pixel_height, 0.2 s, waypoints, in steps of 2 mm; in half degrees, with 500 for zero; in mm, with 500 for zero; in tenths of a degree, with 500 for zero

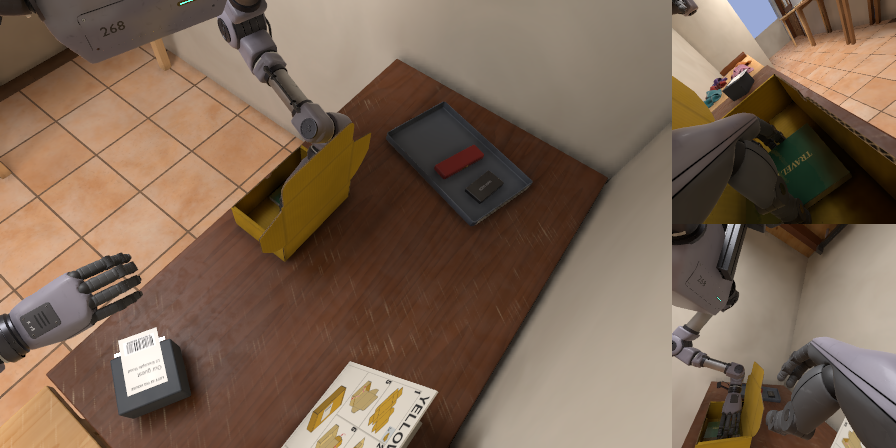R -309 622 253, 40 64 66, 75 -64 17, 40, tips 15 19 125, 23 75 126, 5 74 125, -13 74 122, -34 75 109. L -53 952 600, -1 100 -1, 67 1 74, 87, tips 15 3 125, 25 -99 126, 5 -98 126, -15 -97 122, -38 -94 107. Base. Camera 1769, 4 87 48, 100 -5 0

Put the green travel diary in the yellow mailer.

R114271574500500500499t500500500m500500499r500500500l500500500 L298198409500500500485t500493501i500505501m500502500r500502500l499499499
